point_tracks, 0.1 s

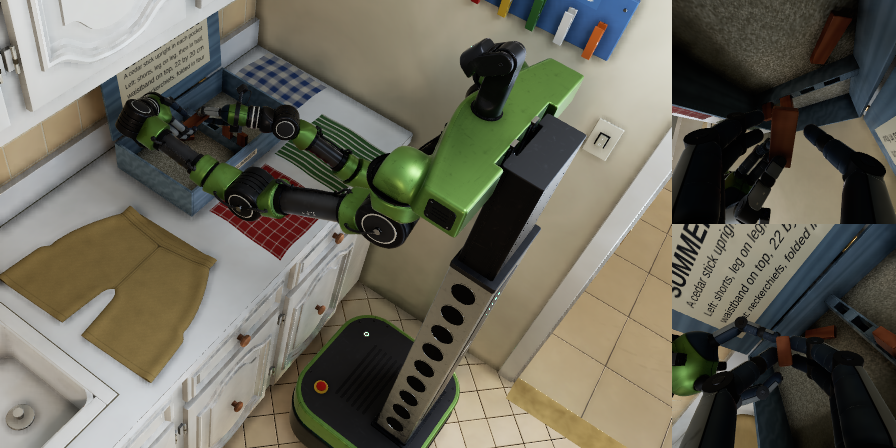R -358 -299 1943, -84 -10 54, 53 10 84, 9, tips 0 -13 144, 12 13 146, -12 13 146. L -411 -280 1947, 48 16 87, -38 -85 36, 43, tips 0 31 145, 12 -30 147, -12 -30 146. Base. Camera 1539, 15 -62 -77
0: (237.8, 114.5, 1.878)
1: (200.7, 112.3, 1.931)
2: (207.9, 114.8, 1.955)
3: (0.000, -0.013, 0.144)
4: (0.012, 0.013, 0.146)
5: (-0.012, 0.013, 0.146)
10: (154.8, 107.9, 1.843)
11: (181.7, 111.7, 1.959)
12: (188.9, 130.0, 1.935)
13: (0.000, 0.031, 0.145)
14: (0.012, -0.030, 0.147)
15: (-0.012, -0.030, 0.146)
base: (0.000, 0.000, 0.000)

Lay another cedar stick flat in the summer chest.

0: (237.6, 108.9, 1.887)
1: (202.2, 109.1, 1.946)
2: (207.4, 110.4, 1.962)
3: (0.000, 0.000, 0.139)
4: (0.012, 0.003, 0.142)
5: (-0.012, 0.002, 0.142)
10: (146.4, 104.2, 1.815)
11: (174.3, 108.3, 1.931)
12: (181.4, 126.9, 1.907)
